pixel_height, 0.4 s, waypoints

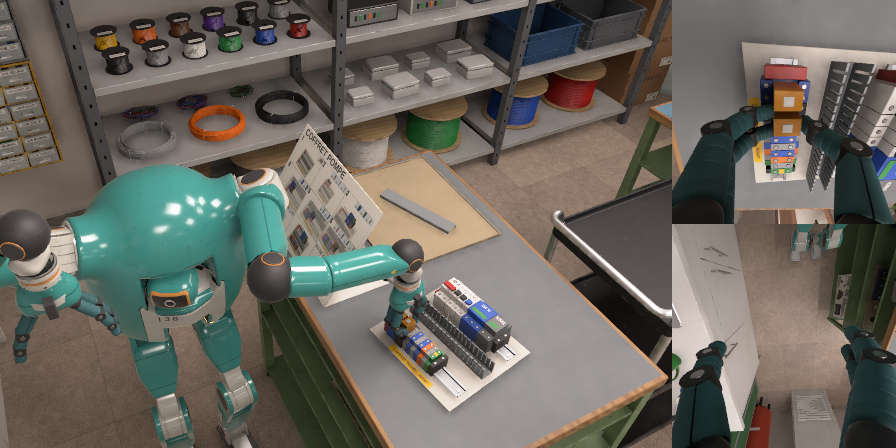R -422 830 625, 0 100 0, 89 0 45, 126, tips 0 -75 146, 12 74 147, -12 74 147. L 193 1145 919, 11 99 3, 80 -10 59, 22, tips 0 22 145, 12 -17 146, -12 -17 143. Base. Camera 1215, 1 67 74, 100 -2 0

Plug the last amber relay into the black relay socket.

R069338385500500500500 L406326058501500501485t500480492i500514495m500512497 B500500500
